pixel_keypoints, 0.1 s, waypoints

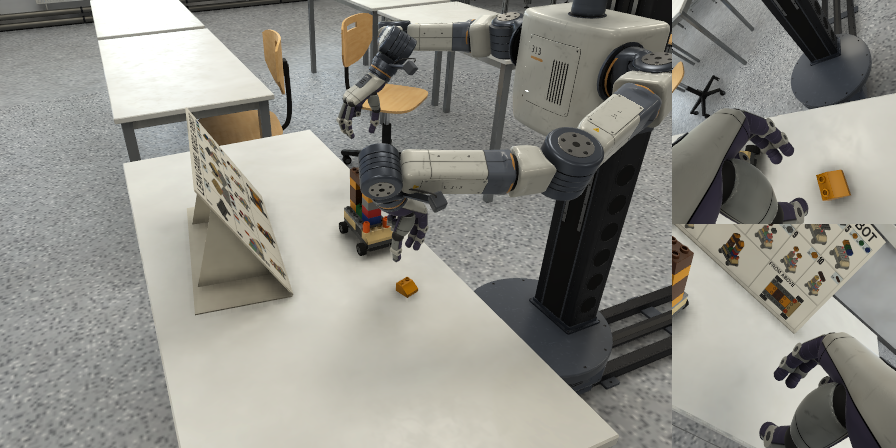R 63 -237 1378, 2 85 53, -93 22 -31, 43, tips 15 17 124, 24 76 126, 7 76 125, -10 40 66, -21 39 60. L 134 48 1055, -6 86 51, -60 38 -71, 44, tips 15 -18 124, 24 -76 125, 6 -76 125, -10 -40 66, -22 -39 59. Base. Camera 1455, -2 -85 -53

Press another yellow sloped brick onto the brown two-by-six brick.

R524290500537356501511362499t500499500m500500500r500500500l500500500 L579483505560570512580555501t500501500m500499500r500500500l500500500 B499500500
